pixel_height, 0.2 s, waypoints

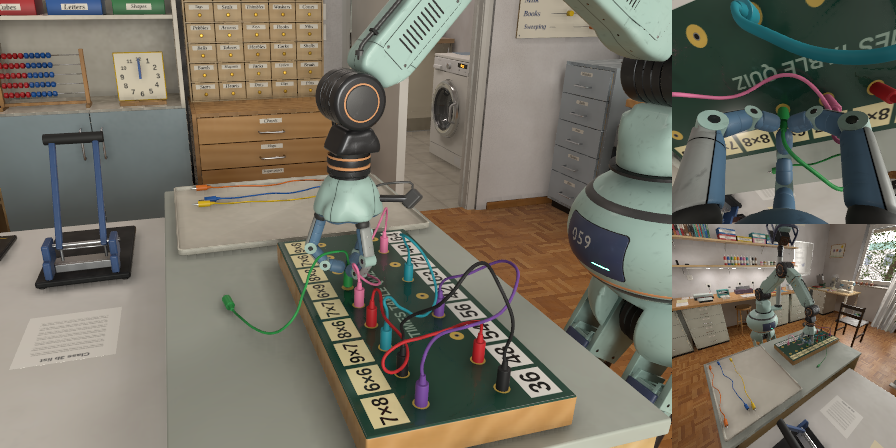R 16 370 746, -1 100 0, -50 0 -86, 8, tips 0 -13 132, 11 7 131, -9 5 131. Base. Camera 436, 0 37 93, 100 0 0

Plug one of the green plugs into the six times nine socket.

R346279054500500500498t500518487i477486478m522487478 B500500500
